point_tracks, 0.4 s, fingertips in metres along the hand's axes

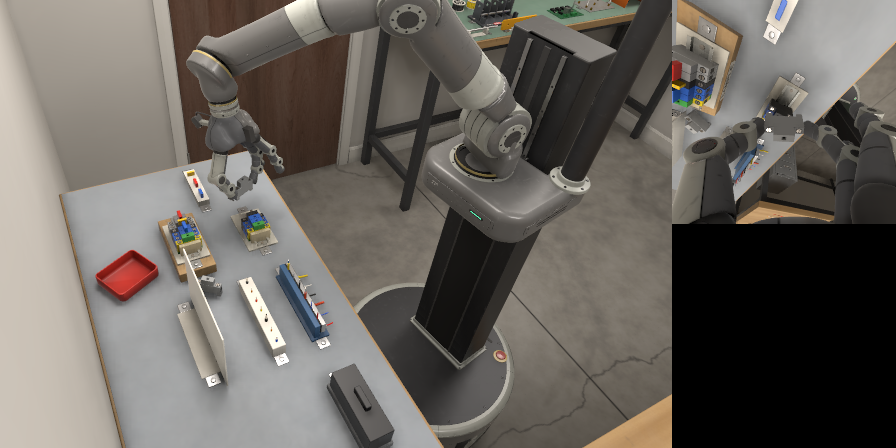R -211 -93 1230, 9 79 61, 56 -55 62, 47, tips 0 -36 175, 30 94 176, 0 34 177, -30 95 176. Camera 1831, 9 -71 -70
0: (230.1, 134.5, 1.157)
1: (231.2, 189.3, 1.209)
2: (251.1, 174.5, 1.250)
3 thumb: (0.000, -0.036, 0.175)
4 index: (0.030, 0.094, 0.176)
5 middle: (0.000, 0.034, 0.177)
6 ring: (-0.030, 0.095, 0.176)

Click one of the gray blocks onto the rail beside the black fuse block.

0: (241.2, 154.9, 1.199)
1: (236.4, 204.4, 1.256)
2: (257.4, 198.5, 1.277)
3 thumb: (0.000, -0.004, 0.163)
5 middle: (0.000, -0.014, 0.155)
